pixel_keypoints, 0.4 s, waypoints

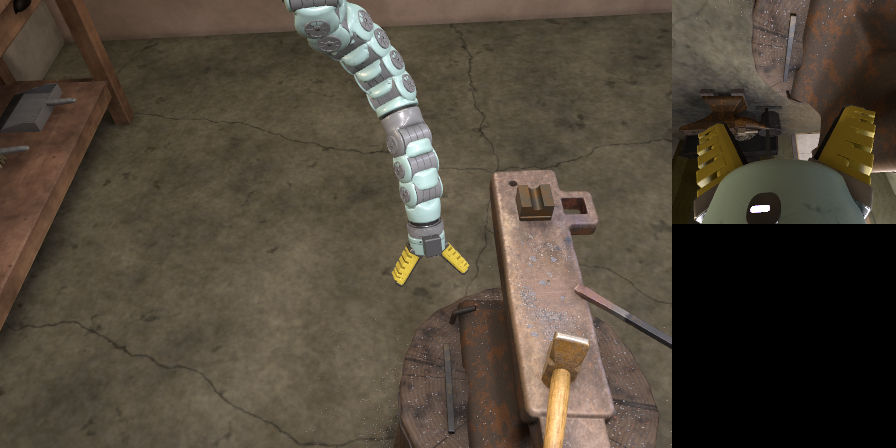R 189 106 1179, 16 92 35, 98 -18 4, 87. Camera 1735, -9 -64 -76

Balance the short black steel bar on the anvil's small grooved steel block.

R586543566
